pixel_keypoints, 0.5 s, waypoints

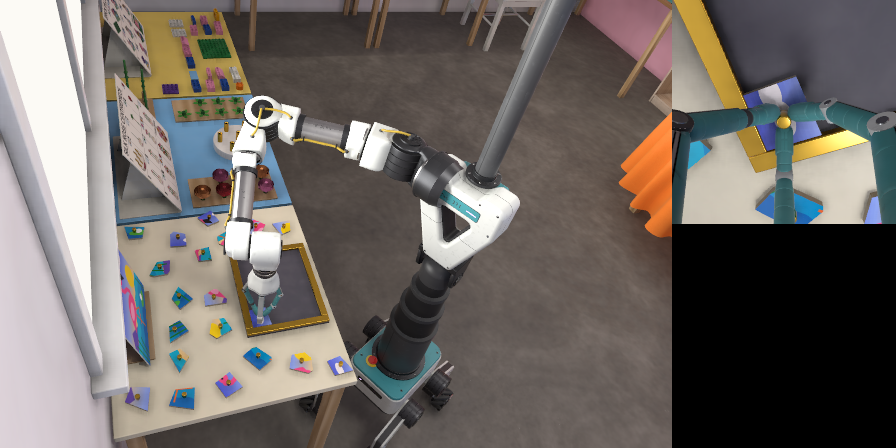R -213 256 1517, -15 68 72, 85 46 -26, 8, tips 0 -10 199, 9 5 199, -9 6 199. Base. Camera 1328, 16 -68 -72

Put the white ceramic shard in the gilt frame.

R427595499419628500429638498t500497500i503502500m497501500 B500501500
